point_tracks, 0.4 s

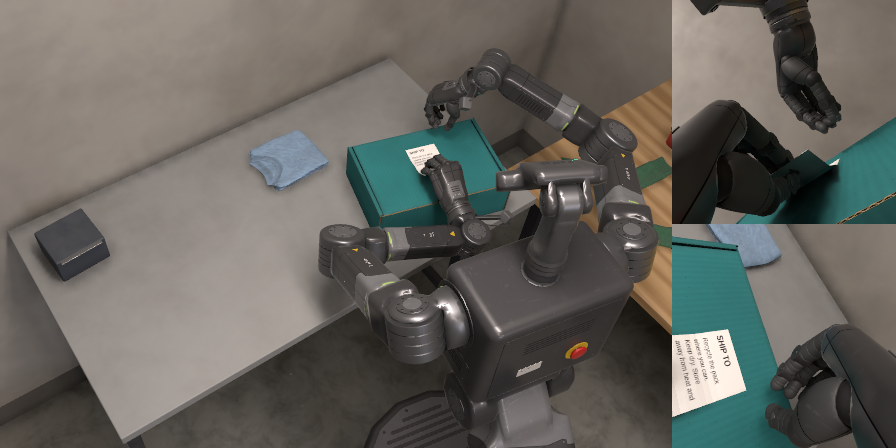R 256 -241 1942, 6 64 77, -88 -33 34, 12, tips 15 33 124, 21 60 125, 4 61 125, -13 61 122, -27 63 109. L 242 -134 1894, -31 -36 88, 11 91 41, 0, tips 15 -40 123, 20 -51 126, 4 -51 125, -12 -50 120, -27 -48 109. Base. Camera 1560, 3 -60 -80
0: (442.9, 85.6, 1.850)
1: (446.8, 125.6, 1.937)
2: (434.6, 121.7, 1.948)
3: (0.015, 0.033, 0.124)
4: (0.021, 0.060, 0.125)
5: (0.004, 0.061, 0.125)
6: (-0.013, 0.061, 0.122)
7: (-0.027, 0.063, 0.109)
10: (459.7, 182.1, 1.788)
11: (437.5, 170.2, 1.898)
12: (437.0, 162.3, 1.890)
13: (0.015, -0.040, 0.123)
14: (0.020, -0.051, 0.126)
15: (0.004, -0.051, 0.125)
16: (-0.012, -0.050, 0.120)
17: (-0.027, -0.048, 0.109)
base: (0.000, 0.000, 0.000)

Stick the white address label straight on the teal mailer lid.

0: (439.1, 88.9, 1.848)
1: (443.9, 129.0, 1.934)
2: (431.8, 125.1, 1.946)
4: (0.021, 0.060, 0.126)
5: (0.004, 0.060, 0.125)
7: (-0.028, 0.063, 0.109)
10: (459.7, 182.0, 1.788)
11: (437.5, 170.2, 1.898)
12: (437.0, 162.2, 1.890)
13: (0.016, -0.055, 0.118)
14: (0.020, -0.037, 0.120)
15: (0.004, -0.046, 0.122)
